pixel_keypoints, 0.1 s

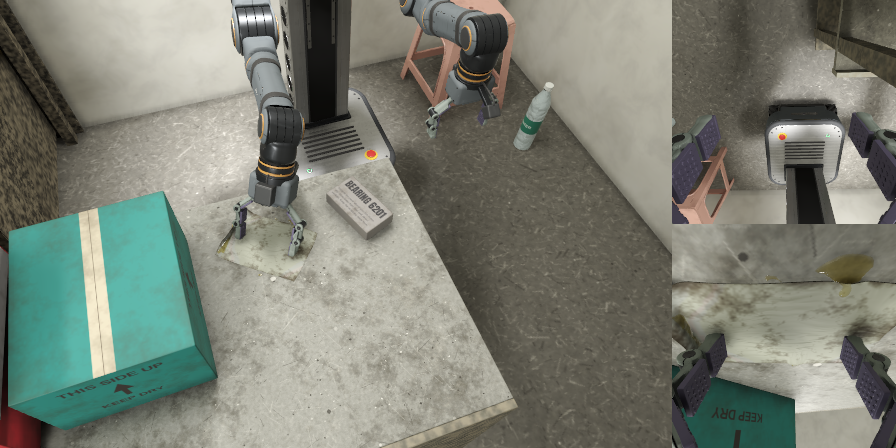R -132 36 930, -17 87 47, 94 29 -18, 97. L 256 -203 1043, -1 54 84, -95 27 -18, 106. Camera 1590, 1 -55 -84

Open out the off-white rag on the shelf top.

R436444503402516502455542504 L632291500
